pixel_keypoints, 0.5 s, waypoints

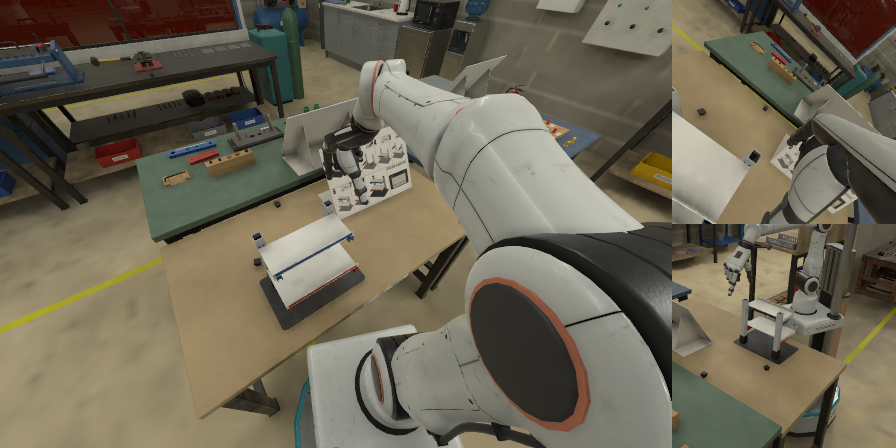R 25 -108 665, 14 71 69, -56 -51 65, 100, tips 21 -16 175, 22 148 176, 9 62 107, -15 57 95, -31 56 87. Base. Head -11 49. Camera 756, 0 -65 -76

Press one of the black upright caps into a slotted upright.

R496386533516446565498428524t500524502i500480502m500500498r500501499l501500497 B500500500
